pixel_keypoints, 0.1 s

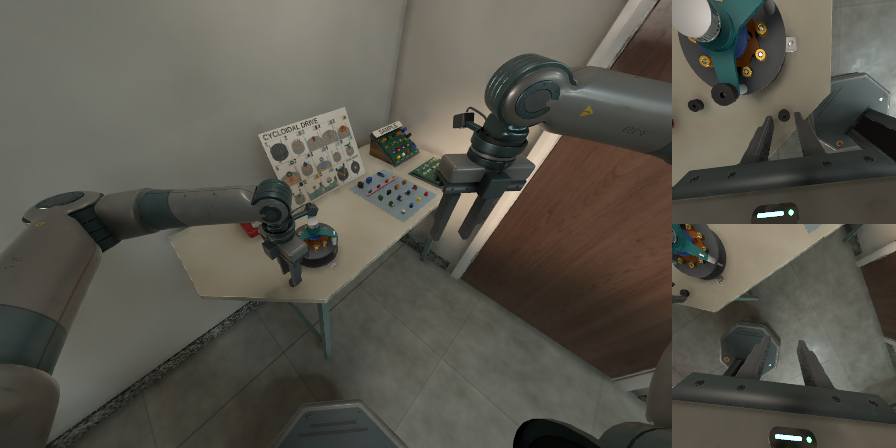R 237 17 464, 0 71 70, 100 -4 5, 50. L -123 140 621, 0 71 70, 71 49 -50, 40. Base. Camera 1346, 0 -71 -70

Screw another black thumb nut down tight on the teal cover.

R638439500 L448536509463585509448567506 B500500500
